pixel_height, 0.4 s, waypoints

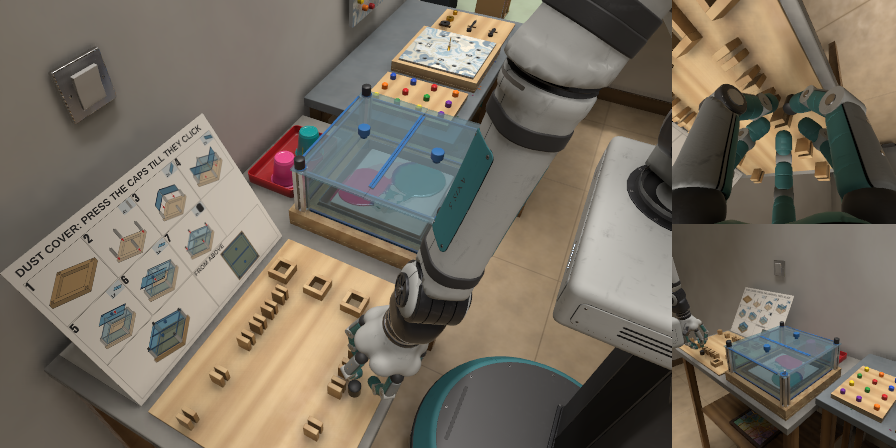R 56 708 356, -22 97 13, -42 3 -91, 30, tips 0 -23 146, 22 -7 146, 13 19 147, -14 19 147, -21 -7 146. Base. Camera 777, 0 73 68, 100 0 0

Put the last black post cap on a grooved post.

R364379053506475500499t500501500i500500500m500500500r500500499l500500500 B500500500
